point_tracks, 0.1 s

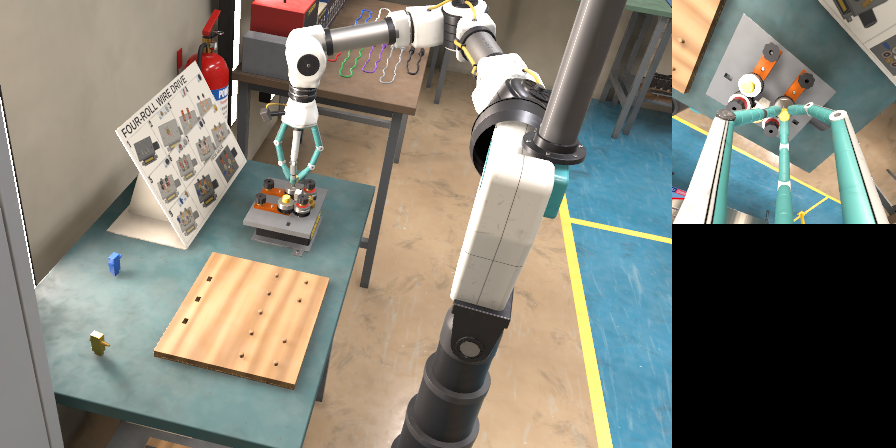R -98 -110 1524, -12 81 57, 8 -57 82, 12, tips 0 -11 199, 10 6 199, -12 8 199. Camera 918, 12 -81 -57
0: (297.8, 130.4, 1.456)
1: (292.4, 179.7, 1.511)
2: (294.2, 172.7, 1.538)
3: (0.000, -0.011, 0.199)
4: (0.010, 0.006, 0.199)
5: (-0.012, 0.008, 0.199)

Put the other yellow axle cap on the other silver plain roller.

0: (297.8, 130.5, 1.456)
1: (292.7, 178.5, 1.517)
2: (293.9, 174.0, 1.534)
3: (0.000, 0.000, 0.196)
4: (-0.006, -0.003, 0.192)
5: (0.003, -0.001, 0.192)
